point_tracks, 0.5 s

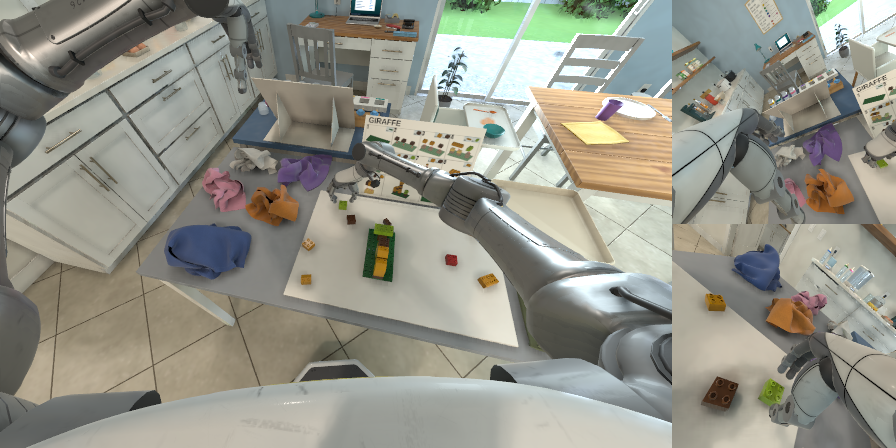R 28 -95 905, 0 59 81, -99 -11 8, 46, tips 14 20 134, 26 82 135, 7 82 135, -11 43 71. L -180 -316 493, 0 59 80, 6 80 -59, 104, tips 9 10 133, 25 -112 135, 6 -113 135, -11 -113 131. Base. Camera 725, 0 -59 -81
0: (343.2, 174.6, 0.808)
1: (350.9, 199.2, 0.902)
2: (333.7, 197.5, 0.907)
3: (0.014, 0.020, 0.134)
4: (0.026, 0.082, 0.135)
5: (0.007, 0.082, 0.135)
6: (-0.011, 0.043, 0.071)
10: (228.3, -7.3, 0.396)
11: (244.2, 85.3, 0.456)
12: (253.4, 60.2, 0.530)
13: (0.009, 0.010, 0.133)
14: (0.025, -0.112, 0.135)
15: (0.006, -0.113, 0.135)
16: (-0.011, -0.113, 0.131)
base: (0.000, 0.000, 0.000)

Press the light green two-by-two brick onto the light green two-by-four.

0: (343.0, 178.8, 0.824)
1: (348.1, 202.3, 0.919)
2: (336.2, 201.1, 0.922)
3: (0.016, 0.030, 0.134)
4: (0.026, 0.071, 0.136)
5: (0.007, 0.070, 0.135)
6: (-0.011, 0.044, 0.071)
10: (228.2, -7.2, 0.397)
11: (244.1, 85.4, 0.456)
12: (253.3, 60.3, 0.530)
